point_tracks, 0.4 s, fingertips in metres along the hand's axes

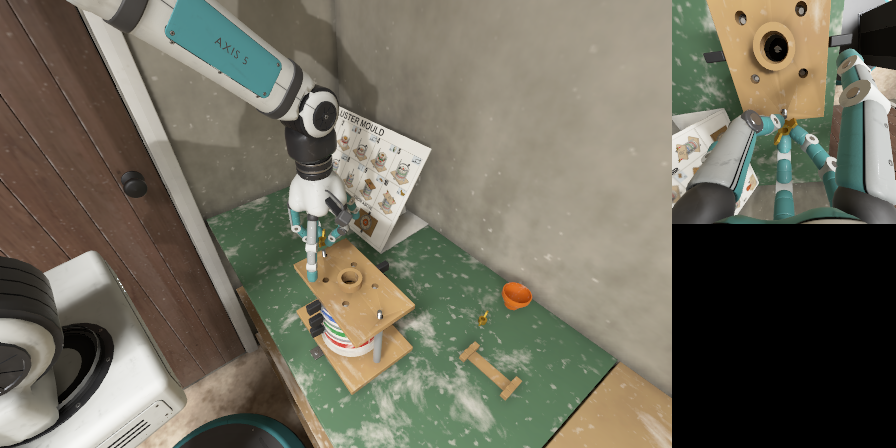R -26 26 621, 6 75 65, -89 -26 38, 12, tips 0 -13 147, 90 -29 145, 9 12 147, -8 12 146, -89 -29 145. Base. Camera 645, -6 -75 -66
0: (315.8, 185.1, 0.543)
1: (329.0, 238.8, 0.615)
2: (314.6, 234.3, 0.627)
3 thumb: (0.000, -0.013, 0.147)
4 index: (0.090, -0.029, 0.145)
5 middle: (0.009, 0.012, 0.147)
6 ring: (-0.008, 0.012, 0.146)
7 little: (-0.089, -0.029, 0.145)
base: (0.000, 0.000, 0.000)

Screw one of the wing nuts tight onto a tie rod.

0: (317.3, 192.3, 0.554)
1: (327.1, 244.0, 0.627)
2: (318.4, 241.1, 0.635)
3 thumb: (0.000, -0.004, 0.141)
5 middle: (0.004, 0.005, 0.142)
6 ring: (-0.004, 0.005, 0.142)
7 little: (-0.090, -0.029, 0.145)
